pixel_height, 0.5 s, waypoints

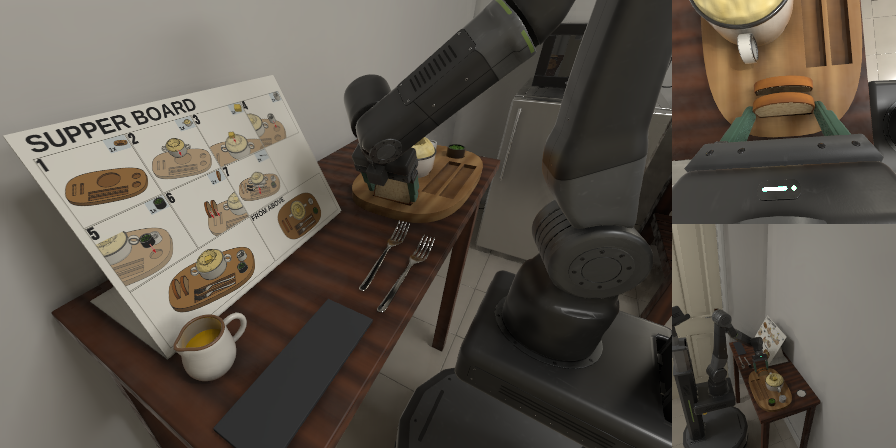R 112 319 625, 27 86 43, 84 1 -54, 85. Base. Camera 365, -1 54 84, 100 2 0

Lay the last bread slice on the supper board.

R389194038525500483494
